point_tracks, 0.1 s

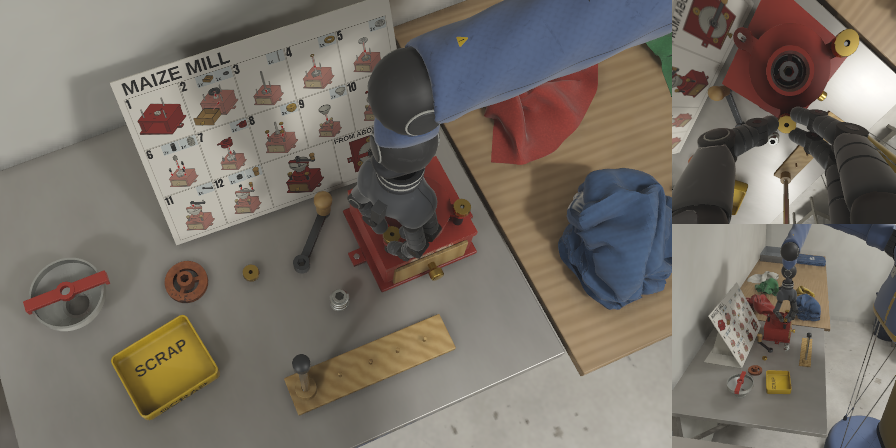R 79 10 1159, 0 40 91, 81 54 -24, 13, tips 0 -18 176, 15 17 177, -15 18 178. Base. Camera 1213, -1 -40 -92
0: (395.1, 193.6, 1.050)
1: (380.1, 223.7, 1.163)
2: (399.0, 236.3, 1.155)
3: (0.000, -0.018, 0.176)
4: (0.015, 0.017, 0.177)
5: (-0.015, 0.018, 0.178)
base: (0.000, 0.000, 0.000)

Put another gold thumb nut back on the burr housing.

0: (394.9, 193.5, 1.050)
1: (386.1, 224.0, 1.164)
2: (393.3, 235.5, 1.156)
3: (0.000, -0.008, 0.172)
4: (0.015, 0.009, 0.175)
5: (-0.015, 0.009, 0.175)
